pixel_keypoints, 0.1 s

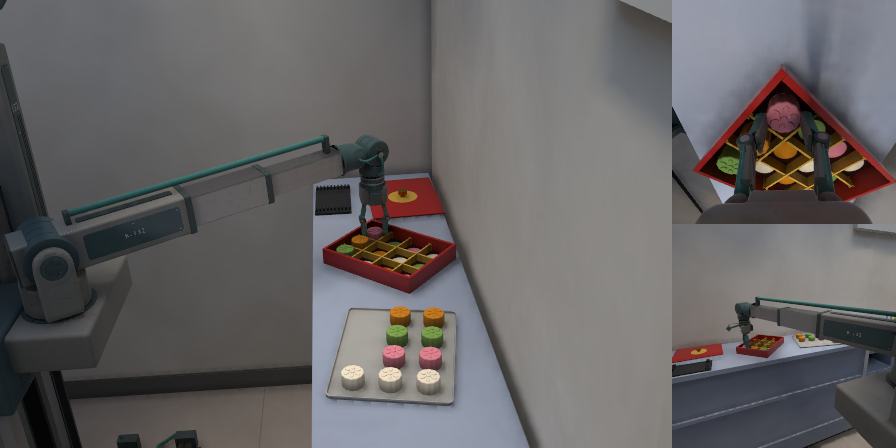R 106 14 2001, 6 90 44, 99 -10 6, 43. Base. Camera 938, -6 -90 -44

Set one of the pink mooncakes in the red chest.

R536446500523509500552504500 B500500500
